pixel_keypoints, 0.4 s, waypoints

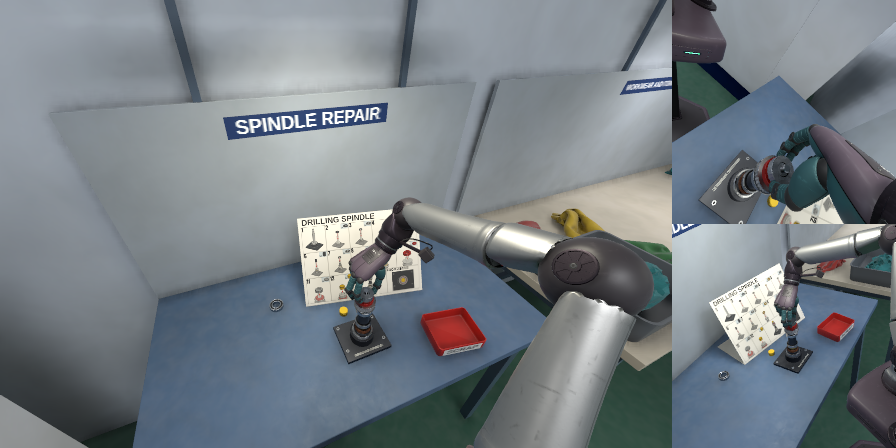R 79 182 701, 0 81 59, -88 28 -38, 33, tips 16 23 124, 24 70 125, 6 72 125, -10 43 56, -22 42 51. Base. Camera 765, 0 -81 -58

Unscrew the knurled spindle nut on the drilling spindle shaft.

R533551504531593508526609496t500525493i498488497m500488496r500500500l500500500 B500500500
